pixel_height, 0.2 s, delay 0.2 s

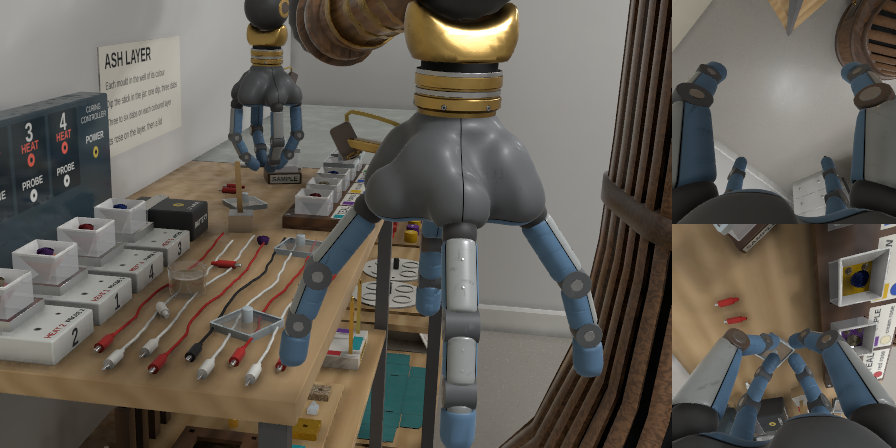R -123 318 1537, 0 100 0, 39 0 -92, 26, tips 0 -23 179, 23 0 179, 0 23 179, -22 0 179. L 86 259 569, 0 100 0, 2 0 100, 195, tips 0 110 179, 110 0 179, 0 -110 179, -110 0 179. Camera 399, 1 27 96, 100 -3 0

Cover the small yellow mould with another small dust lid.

R245174060499487500501t500499500i501500500m500500500r500500500 L439351139
